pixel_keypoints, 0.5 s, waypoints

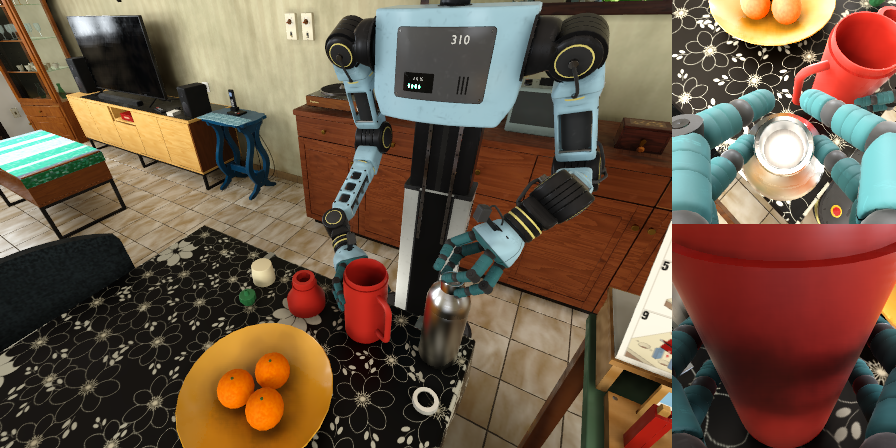R 64 168 774, 28 76 -58, -96 19 -22, 89, tips 19 -52 132, 19 53 132, -19 52 132, -19 -52 132. L 206 95 607, -72 63 29, -16 -56 81, 15, tips 19 18 130, 19 -14 129, -19 -26 132, -19 26 132. Base. Camera 677, -4 -82 -57

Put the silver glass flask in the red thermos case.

R511545499545600497507615501t500531499i500452495m500454495r500547495 L679461426612518440624544419t500505501i500491503m500512498r500488498 B500500500
